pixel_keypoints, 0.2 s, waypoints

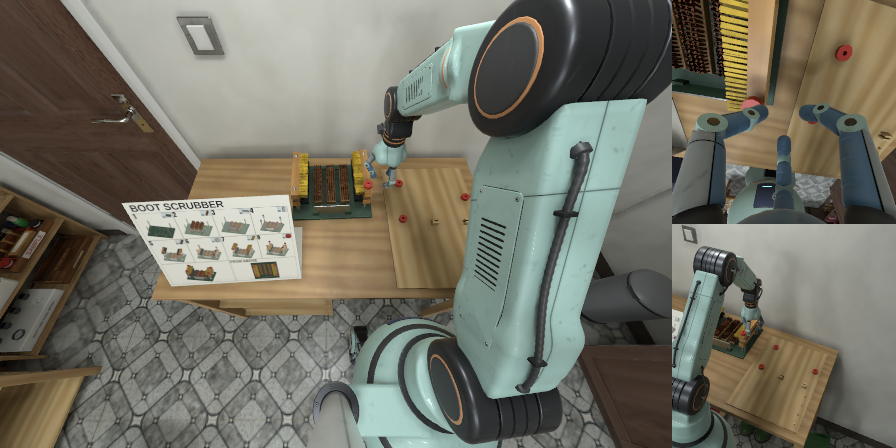R 152 -153 726, 0 47 88, 96 26 -14, 41, tips 0 -29 146, 25 14 146, -24 14 146. Base. Head 0 62. Camera 741, 0 -47 -88

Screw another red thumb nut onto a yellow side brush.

R569388516548432504569428523t500499501i501501501m499500501 B500500500
